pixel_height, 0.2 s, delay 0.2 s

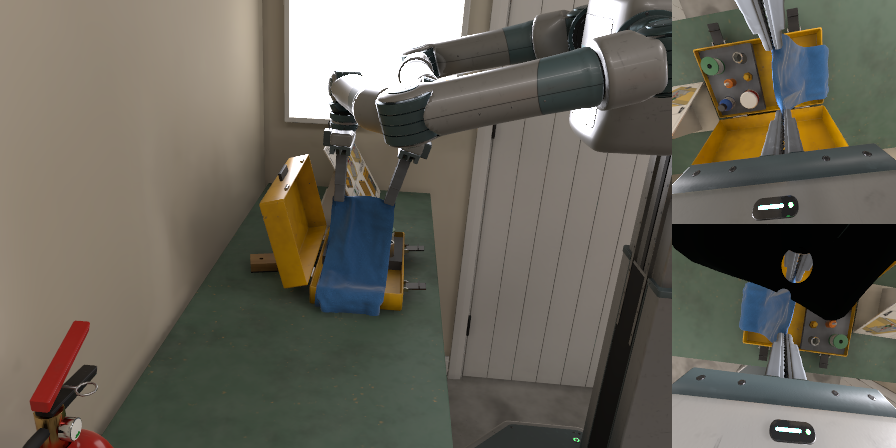R 144 506 1382, -27 96 3, 11 0 99, 2. L 23 506 1397, -3 100 0, -11 0 -99, 3. Base. Camera 738, 1 38 92, 100 -3 0

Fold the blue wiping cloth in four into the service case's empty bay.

R389208175501500500498 L341205174501500501497 B500500500
